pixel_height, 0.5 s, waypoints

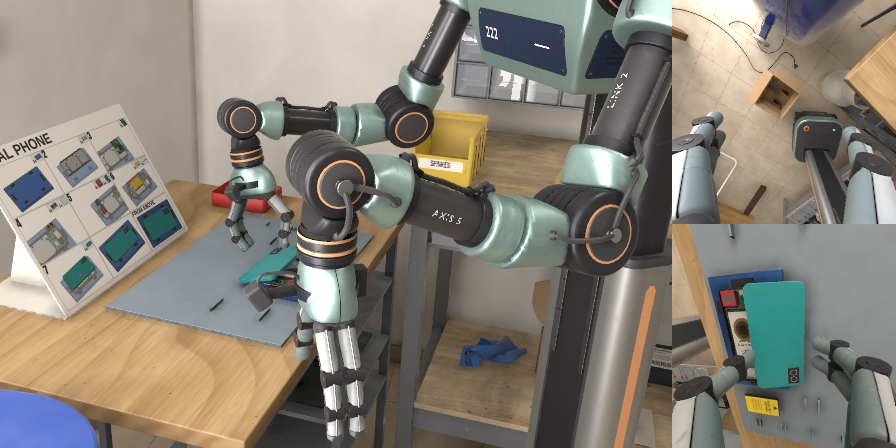R -116 558 1300, 20 98 -7, -91 21 34, 61, tips 0 -40 146, 12 38 147, -12 38 147. L 1 453 676, 0 100 0, -33 0 95, 126, tips 0 75 145, 12 -74 147, -12 -74 147. Base. Camera 629, 1 37 93, 100 -3 0

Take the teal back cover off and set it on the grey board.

R268245062498500495501t500500500i500501500m500501500 L322383176500500500500 B500500500
